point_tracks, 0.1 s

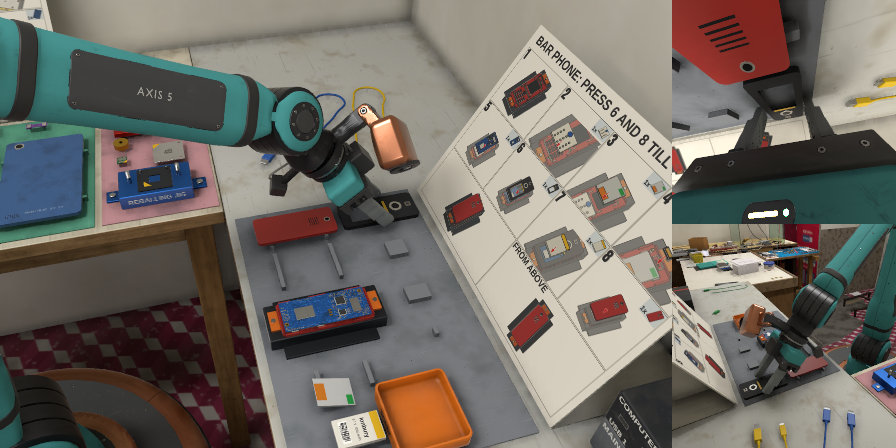R 63 -30 943, 59 45 67, -27 -68 69, 51. Camera 649, 1 -72 -69
0: (329.2, 162.3, 0.863)
1: (384.2, 219.2, 0.919)
2: (369.5, 188.4, 0.967)

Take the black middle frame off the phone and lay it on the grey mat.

0: (329.5, 162.6, 0.862)
1: (383.3, 217.1, 0.922)
2: (370.7, 190.6, 0.964)
